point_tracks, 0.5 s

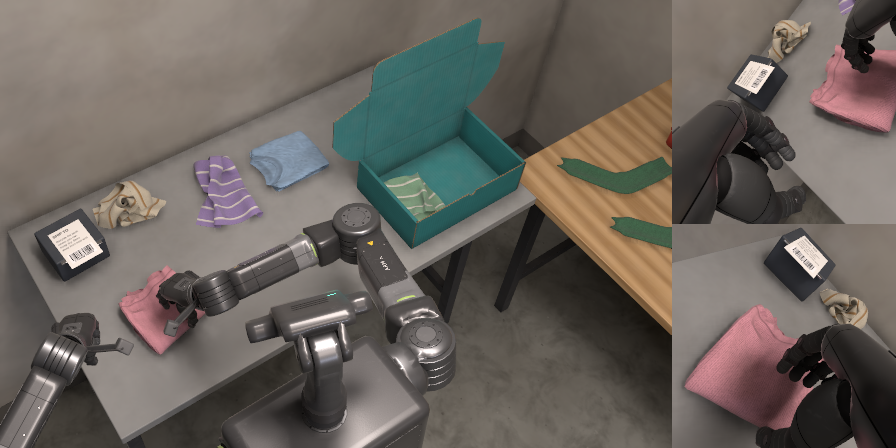R -331 188 1696, -9 56 83, -76 -58 31, 54, tips 15 12 125, 21 81 126, 4 81 125, -13 82 122, -27 84 109. L -467 242 1539, -4 56 83, 18 82 -54, 25, tips 15 -27 124, 21 -67 125, 4 -66 125, -13 -67 122, -28 -69 110. Base. Camera 1560, 3 -60 -80
0: (174.2, 283.6, 1.597)
1: (190.9, 322.4, 1.684)
2: (166.6, 301.1, 1.707)
3: (0.015, 0.012, 0.125)
4: (0.021, 0.081, 0.126)
5: (0.004, 0.081, 0.125)
6: (-0.013, 0.082, 0.122)
7: (-0.027, 0.084, 0.109)
10: (78.0, 320.8, 1.440)
11: (92.2, 359.8, 1.527)
12: (91.9, 338.7, 1.551)
13: (0.015, -0.027, 0.124)
14: (0.021, -0.067, 0.125)
15: (0.004, -0.066, 0.125)
16: (-0.013, -0.067, 0.122)
17: (-0.028, -0.069, 0.110)
base: (0.000, 0.000, 0.000)

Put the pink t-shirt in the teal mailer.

0: (176.7, 296.9, 1.627)
1: (191.5, 333.2, 1.717)
2: (167.2, 311.9, 1.737)
3: (0.015, 0.013, 0.124)
4: (0.021, 0.081, 0.125)
6: (-0.013, 0.082, 0.121)
10: (78.1, 320.7, 1.440)
11: (92.3, 359.8, 1.527)
12: (92.0, 338.6, 1.552)
15: (0.004, -0.066, 0.126)
